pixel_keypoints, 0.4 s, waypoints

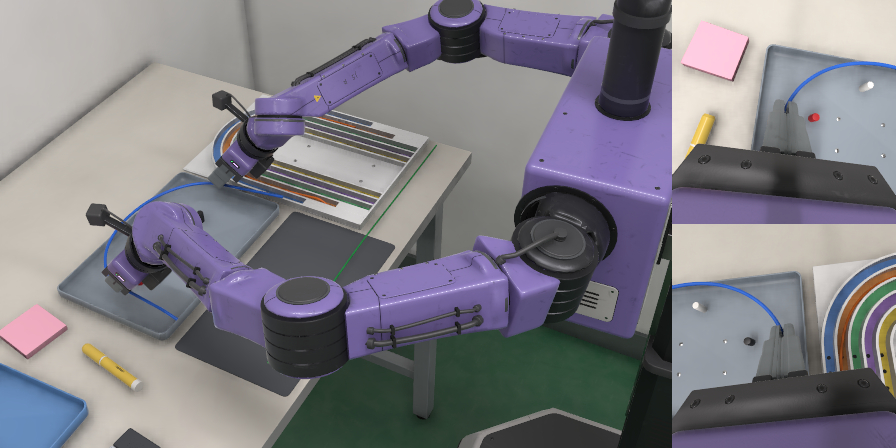R -204 -82 1536, -55 42 72, 41 -62 67, 3. L -337 86 1358, -52 37 77, 51 -59 62, 3. Base. Camera 1816, -4 -74 -67

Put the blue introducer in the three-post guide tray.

R411382498376436499385423501 L309539504287572503276589500 B500500500
